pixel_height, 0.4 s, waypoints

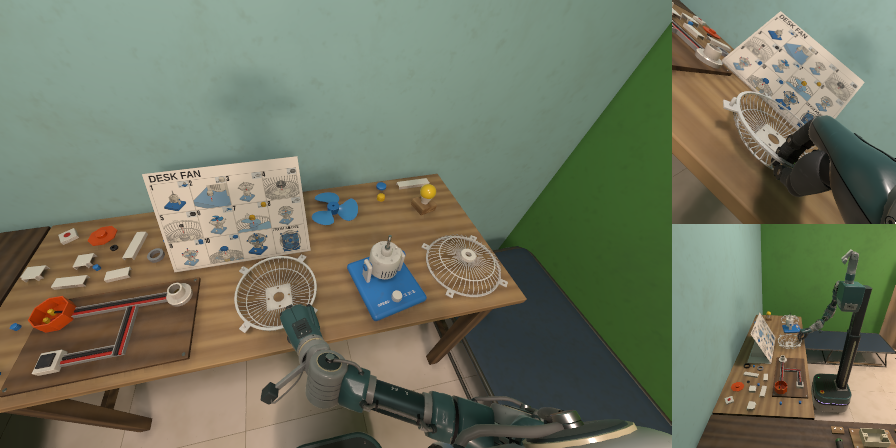R -115 686 263, -20 91 37, -42 -42 80, 0, tips 15 41 123, 23 51 126, 5 53 124, -10 40 61, -21 40 56. Base. Camera 726, 0 75 66, 100 0 0

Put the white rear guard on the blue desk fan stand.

R303302098501501497500t505534481i495480489m500483490r500500497l500500497 B500500500
